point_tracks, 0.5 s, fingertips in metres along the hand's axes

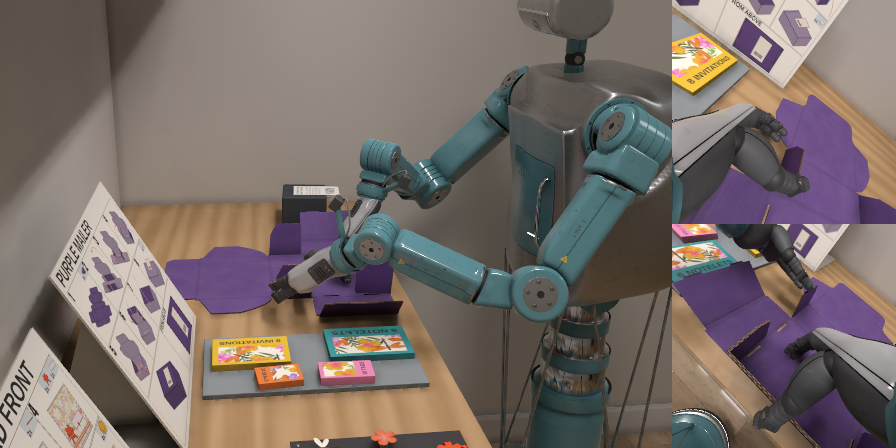R 73 84 1583, 36 91 20, -89 40 -21, 96, tips 16 -8 122, 21 106 124, 4 107 125. L -82 91 1464, -35 6 94, 71 -63 30, 70, tips 15 -4 124, 21 -90 125, 4 -90 125. Base. Camera 627, 2 -95 -32
0: (349.5, 210.6, 1.559)
1: (395.4, 252.5, 1.595)
2: (345.5, 276.1, 1.571)
3 thumb: (0.016, -0.008, 0.122)
4 index: (0.021, 0.106, 0.124)
5 middle: (0.004, 0.107, 0.125)
10: (312.0, 271.4, 1.352)
11: (308.8, 255.9, 1.478)
12: (274.0, 287.1, 1.450)
13 thumb: (0.015, -0.004, 0.124)
14 index: (0.021, -0.090, 0.125)
15 middle: (0.004, -0.090, 0.125)
base: (0.000, 0.000, 0.000)

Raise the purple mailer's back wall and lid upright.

0: (348.9, 214.5, 1.564)
1: (395.9, 254.9, 1.600)
2: (346.4, 279.7, 1.577)
3 thumb: (0.014, -0.007, 0.123)
5 middle: (0.001, 0.103, 0.127)
10: (302.5, 279.8, 1.361)
11: (289.5, 252.9, 1.478)
12: (258.8, 288.8, 1.453)
